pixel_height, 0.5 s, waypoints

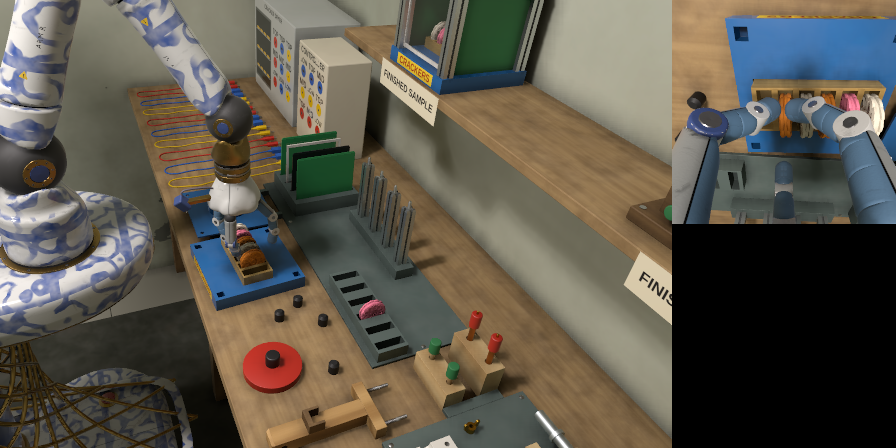R -134 647 807, 2 100 -1, 5 1 100, 43, tips 0 -12 146, 8 5 147, -58 33 147. Base. Camera 737, 4 59 81, 100 -7 0

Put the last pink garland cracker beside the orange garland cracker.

R330276095501506502501i500500500m500500500 B500500500
